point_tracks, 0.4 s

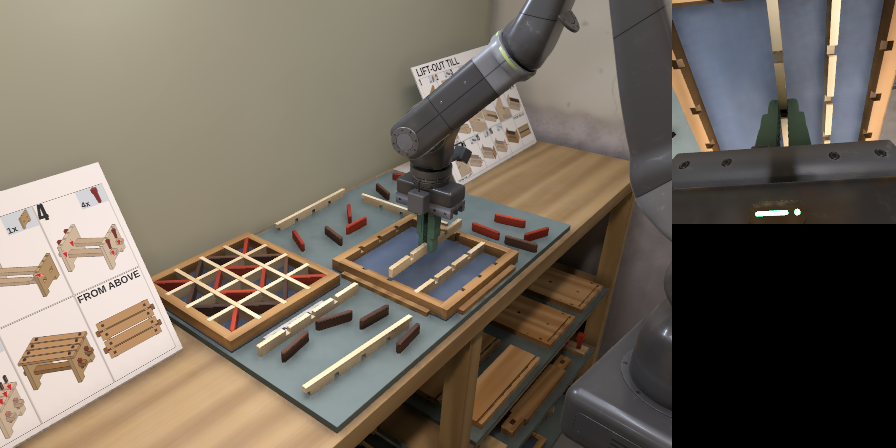R 164 34 1061, 4 88 48, 75 29 -60, 7. Base. Camera 575, -1 -89 -46
0: (429.5, 180.4, 1.004)
1: (420.5, 239.5, 1.069)
2: (433.4, 244.3, 1.053)
base: (0.000, 0.000, 0.000)

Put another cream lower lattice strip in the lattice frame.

0: (429.0, 184.5, 1.006)
1: (421.2, 243.7, 1.069)
2: (430.7, 247.4, 1.057)
